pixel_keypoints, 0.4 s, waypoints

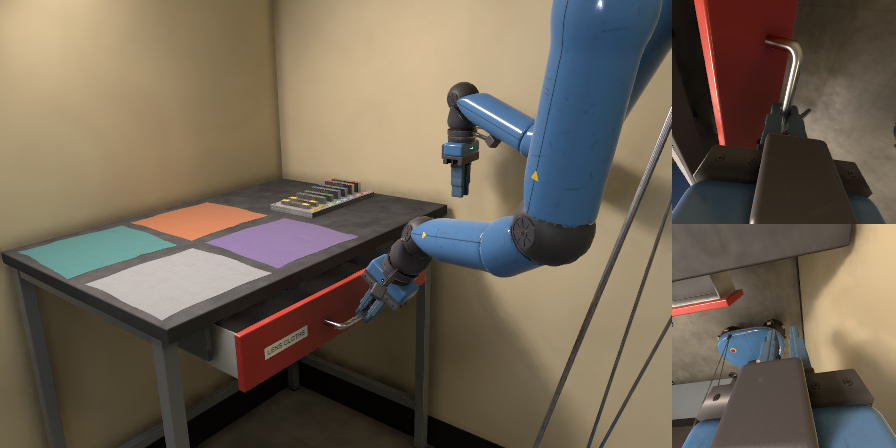R 305 -81 1397, 3 96 29, 62 -25 75, 18. L 62 177 1142, -42 69 59, 65 68 -33, 12. Base. Camera 1210, -3 -96 -29

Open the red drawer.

R624377500 L626600416595667423587654420 B500500500
